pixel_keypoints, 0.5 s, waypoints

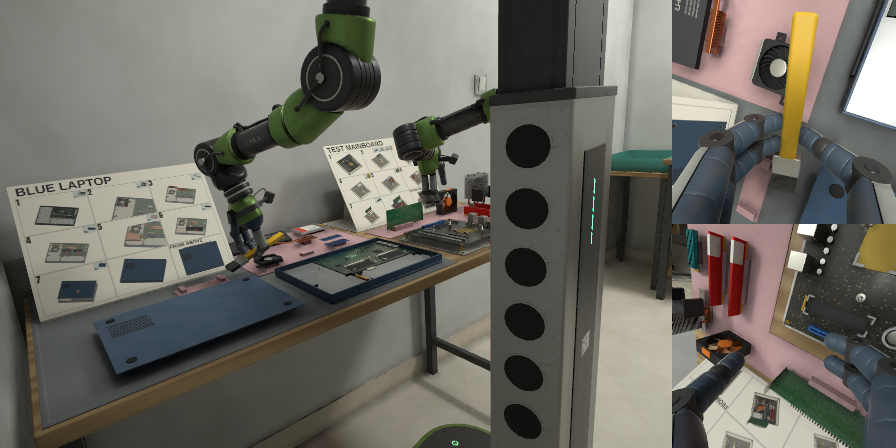R 302 -97 1254, 40 72 58, -40 70 -59, 74, tips 0 -46 145, 12 45 147, -12 45 147. L -198 63 1003, -1 79 62, 73 42 -53, 10, tips 0 20 144, 12 -7 146, -12 -7 146. Base. Camera 343, -9 -97 -24

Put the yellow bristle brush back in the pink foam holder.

R591400500606433502597467498t500499500i500500500m500500500 L357495481359571457356564456t500472486i500523487m500520490 B500500500
